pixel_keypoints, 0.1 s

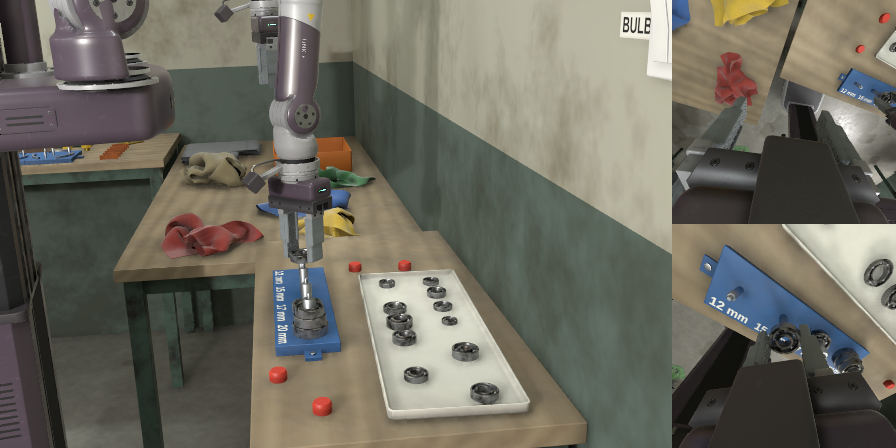R -54 44 1231, 4 96 27, 78 14 -61, 40. L -129 -284 1492, 4 96 28, 27 26 -93, 94. Base. Camera 473, -4 -96 -28

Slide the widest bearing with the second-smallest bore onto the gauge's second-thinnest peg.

R462433501455536499477543504 L430191500 B500500500
